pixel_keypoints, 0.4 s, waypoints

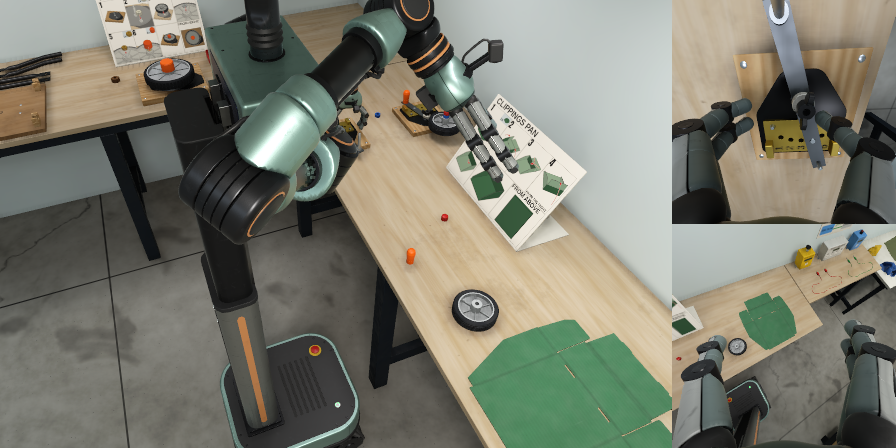R 232 -117 762, 65 67 36, -12 56 -82, 126, tips 0 -75 146, 12 74 147, -12 74 147. L 47 -353 1892, 1 70 71, -96 20 -19, 68, tips 0 43 143, 12 -42 143, -12 -42 144. Base. Camera 2032, 0 -70 -71

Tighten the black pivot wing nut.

R610284500651348501663413501 L522306507511352507531347506t500499499i500500500m500499501 B500500500
